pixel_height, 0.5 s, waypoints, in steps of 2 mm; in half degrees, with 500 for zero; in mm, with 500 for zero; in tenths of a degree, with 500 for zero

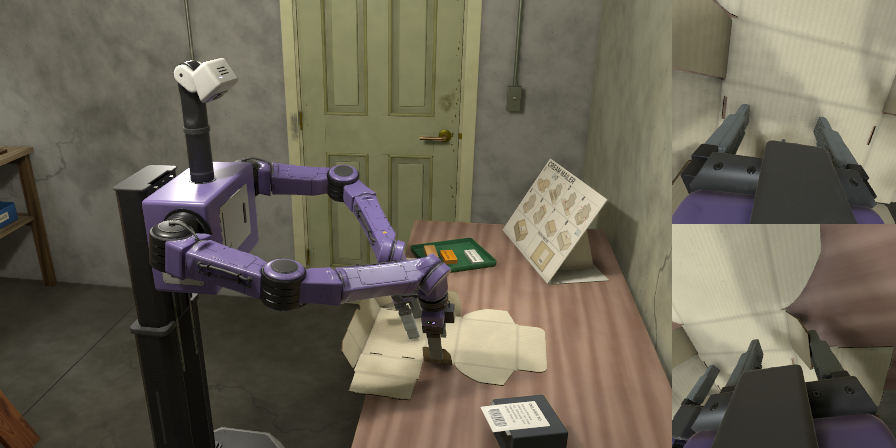R 221 858 1318, 14 98 16, -26 19 -95, 66. L 186 898 1478, 31 95 -8, -24 0 -97, 94. Base. Camera 1736, -1 38 93, 100 3 0

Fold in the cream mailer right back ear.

R441332432497504478499 L415328411500500501501 B500500500
